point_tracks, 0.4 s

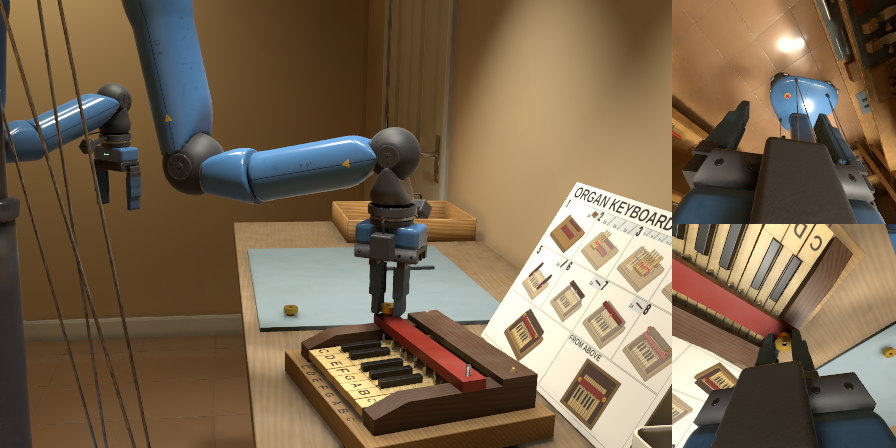R 78 119 1094, -2 98 21, -91 -11 40, 23. L -487 -50 1660, -2 98 21, 82 14 -56, 94. Base. Camera 1300, 2 -98 -21
0: (390.6, 224.5, 1.069)
1: (401.5, 306.2, 1.086)
2: (374.0, 301.9, 1.103)
10: (114.8, 146.8, 1.635)
11: (134.0, 203.6, 1.629)
12: (100.7, 197.3, 1.692)
base: (0.000, 0.000, 0.000)

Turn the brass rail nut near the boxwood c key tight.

0: (390.0, 224.7, 1.068)
1: (389.3, 306.4, 1.085)
2: (385.1, 302.1, 1.104)
10: (114.6, 146.7, 1.634)
11: (133.9, 203.5, 1.628)
12: (100.5, 197.3, 1.692)
